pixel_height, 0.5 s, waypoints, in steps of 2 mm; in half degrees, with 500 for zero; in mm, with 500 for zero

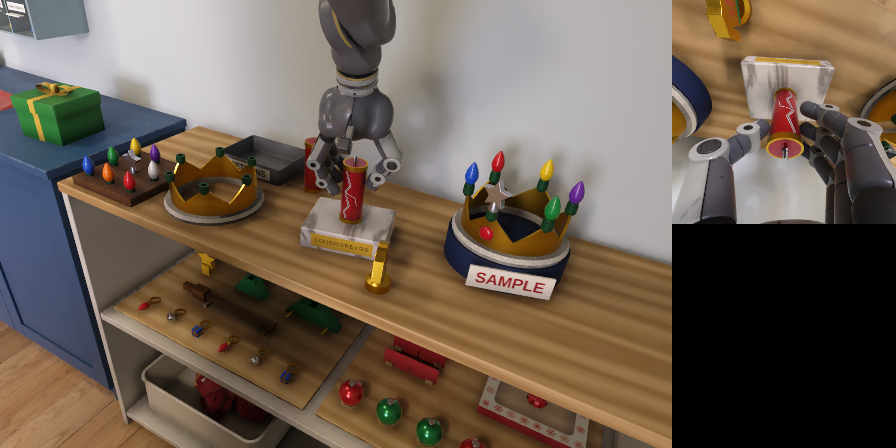R 55 361 740, 7 96 29, -97 0 25, 40, tips 0 -32 176, 30 29 178, 0 32 178, -30 27 178. Camera 1287, 3 53 85, 100 -6 0

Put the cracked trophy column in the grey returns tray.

R357148487500500500481t500526491i500486496m500479493r500486496
